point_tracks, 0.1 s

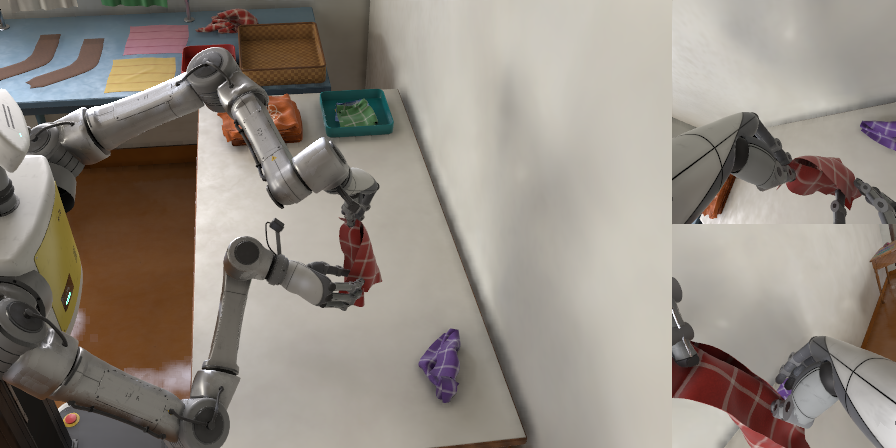R 33 116 1450, 76 -1 65, 54 58 -61, 23, tips 15 31 134, 25 71 136, 6 71 135, -11 71 131. L 38 -11 1408, -12 66 74, -70 47 -54, 0, tips 17 -42 135, 24 -52 135, 6 -49 134, -11 -51 131. Base. Camera 1288, 2 -74 -68
0: (305.9, 281.9, 1.371)
1: (345.0, 271.8, 1.463)
2: (356.3, 284.7, 1.436)
3: (0.015, 0.031, 0.134)
4: (0.025, 0.071, 0.136)
5: (0.006, 0.071, 0.135)
6: (-0.011, 0.071, 0.131)
10: (361.9, 175.6, 1.319)
11: (350.0, 219.7, 1.403)
12: (356.7, 215.1, 1.413)
13: (0.017, -0.042, 0.135)
14: (0.024, -0.052, 0.135)
15: (0.006, -0.049, 0.134)
16: (-0.011, -0.051, 0.131)
base: (0.000, 0.000, 0.000)

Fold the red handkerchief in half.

0: (305.9, 282.1, 1.371)
1: (345.0, 272.0, 1.463)
2: (356.2, 284.7, 1.436)
3: (0.016, 0.031, 0.134)
4: (0.025, 0.070, 0.135)
10: (362.0, 175.7, 1.319)
11: (350.0, 219.8, 1.403)
12: (356.7, 215.2, 1.413)
13: (0.020, -0.069, 0.124)
14: (0.021, -0.039, 0.129)
15: (0.006, -0.044, 0.131)
